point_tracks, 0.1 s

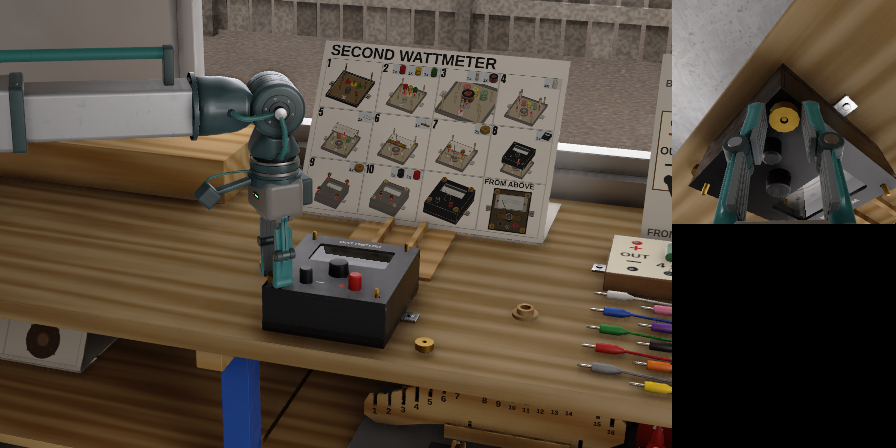R -79 61 1485, 0 93 38, -44 -34 83, 29. Base. Camera 702, 1 -93 -38
0: (273.9, 183.8, 1.439)
1: (282.8, 275.9, 1.464)
2: (268.2, 261.9, 1.505)
base: (0.000, 0.000, 0.000)

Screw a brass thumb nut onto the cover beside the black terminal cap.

0: (273.9, 183.8, 1.439)
1: (284.7, 275.5, 1.465)
2: (266.3, 262.3, 1.504)
